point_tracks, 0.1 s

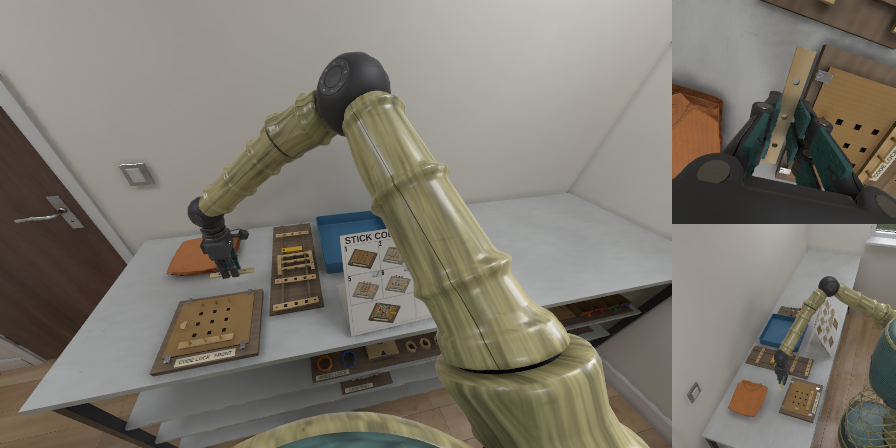R -348 152 742, 0 80 60, 19 59 -79, 17. Base. Camera 1501, 0 -80 -60
0: (218.5, 241.7, 0.670)
1: (230.8, 264.8, 0.756)
2: (228.8, 273.2, 0.727)
base: (0.000, 0.000, 0.000)

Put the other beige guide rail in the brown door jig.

0: (204.6, 252.5, 0.634)
1: (218.5, 277.7, 0.714)
2: (217.0, 282.8, 0.698)
